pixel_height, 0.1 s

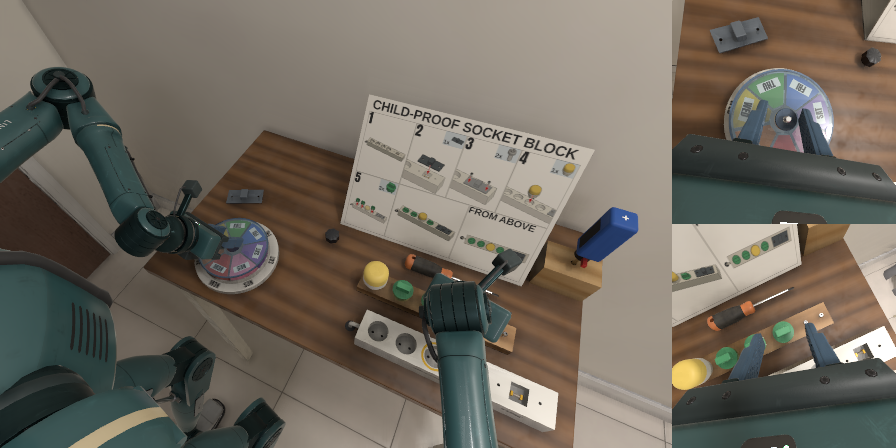R 225 563 229, 42 83 37, 77 -11 -62, 54. L -235 618 404, 34 80 49, 83 -1 -56, 42. Base. Camera 692, -1 82 57, 100 1 0

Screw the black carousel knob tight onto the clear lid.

R458292132485477494500 L221221091500498500500 B500500500
